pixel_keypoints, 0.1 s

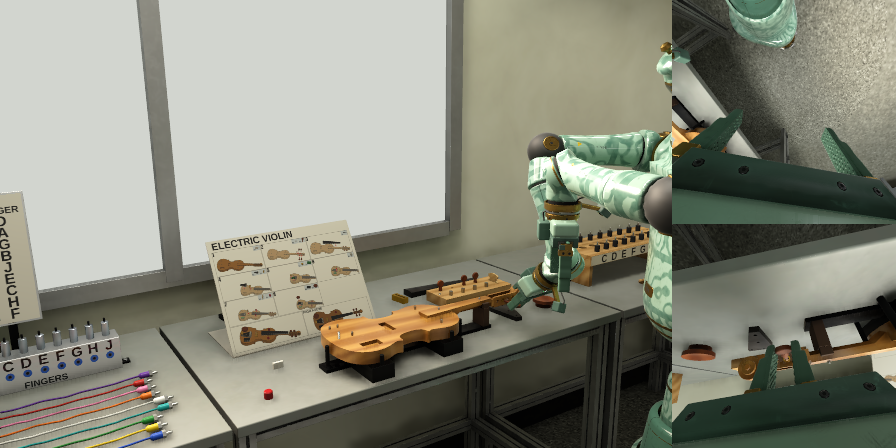R 474 210 1696, -34 58 74, -84 15 -51, 20. L 446 104 1291, 3 97 23, -19 23 -95, 110. Base. Camera 684, -3 -97 -23

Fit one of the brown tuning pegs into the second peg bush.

R704583499680616496676619502 B500500500
